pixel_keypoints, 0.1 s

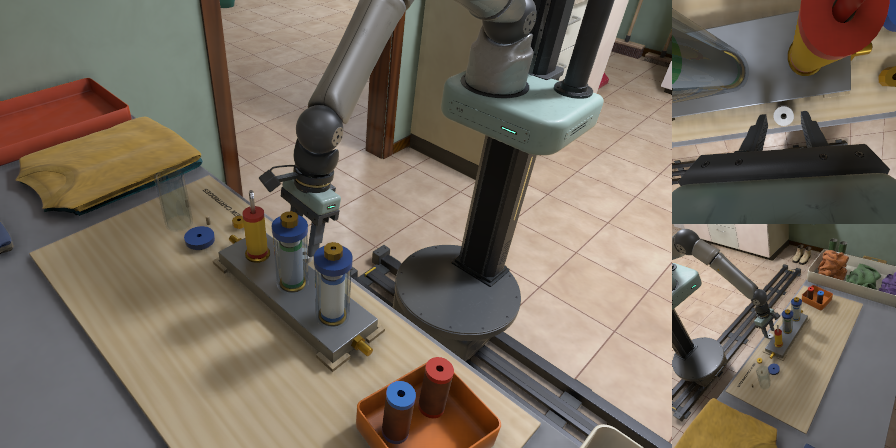R -59 33 975, -15 84 53, -64 -49 60, 47. Base. Camera 688, 1 -78 -63

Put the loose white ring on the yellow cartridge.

R475443502478542502457514502 B500500500
